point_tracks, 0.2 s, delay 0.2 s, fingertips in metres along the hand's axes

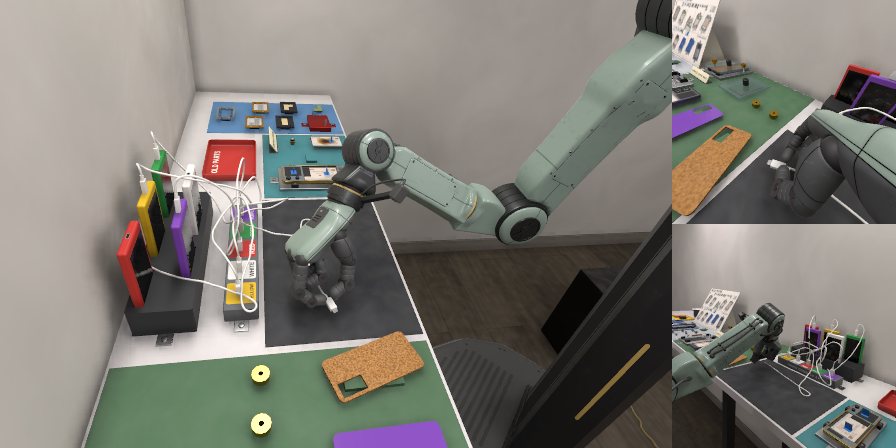R -15 130 651, 14 95 29, -88 25 -40, 0, tips 23 41 129, 25 68 131, 8 53 79, -14 51 70. Base. Camera 532, 9 -79 -61
0: (315.0, 233.2, 0.616)
1: (331.2, 298.7, 0.655)
2: (320.6, 302.7, 0.647)
3 thumb: (0.023, 0.041, 0.129)
4 index: (0.025, 0.068, 0.131)
5 middle: (0.008, 0.053, 0.079)
6 ring: (-0.014, 0.051, 0.070)
base: (0.000, 0.000, 0.000)

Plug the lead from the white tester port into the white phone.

0: (313.6, 276.2, 0.565)
1: (330.8, 348.3, 0.595)
2: (318.4, 352.4, 0.588)
3 thumb: (0.023, 0.050, 0.125)
4 index: (0.026, 0.060, 0.127)
5 middle: (0.008, 0.054, 0.077)
6 ring: (-0.014, 0.052, 0.068)
